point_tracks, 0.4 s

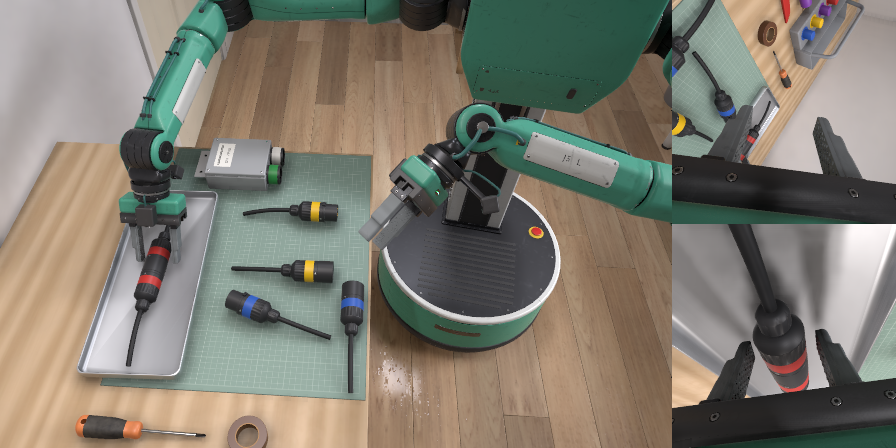R -344 60 1042, -3 93 37, 100 5 -4, 60. L 59 17 793, -67 74 9, -35 -21 -91, 60. Camera 891, 0 -61 -79
0: (151.1, 195.4, 0.997)
1: (137.1, 253.1, 1.044)
2: (177.6, 255.1, 1.040)
10: (431.0, 174.2, 0.783)
11: (366.9, 229.3, 0.757)
12: (382.3, 239.7, 0.829)

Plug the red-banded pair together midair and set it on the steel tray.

0: (151.8, 159.4, 0.968)
1: (137.2, 220.5, 1.015)
2: (178.9, 222.4, 1.011)
10: (431.0, 173.9, 0.783)
11: (366.9, 228.9, 0.757)
12: (382.3, 239.5, 0.829)
